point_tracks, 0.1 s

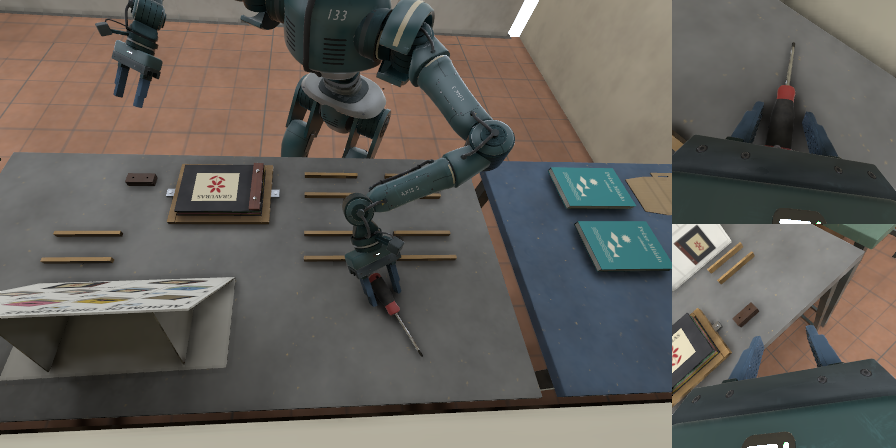R -539 -329 839, -41 87 27, -86 -47 21, 60. L 110 159 734, 31 91 27, -88 38 -29, 56. Base. Camera 1583, 7 -52 -85
0: (139.0, 49.3, 0.806)
1: (138.9, 102.2, 0.830)
2: (116.7, 90.4, 0.847)
10: (368.7, 245.6, 0.702)
11: (369.5, 300.2, 0.723)
12: (397.1, 285.4, 0.745)
base: (0.000, 0.000, 0.000)

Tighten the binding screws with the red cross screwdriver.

0: (138.9, 49.3, 0.806)
1: (138.8, 102.2, 0.830)
2: (116.6, 90.4, 0.847)
10: (365.4, 244.6, 0.715)
11: (369.4, 300.2, 0.723)
12: (396.9, 285.2, 0.745)
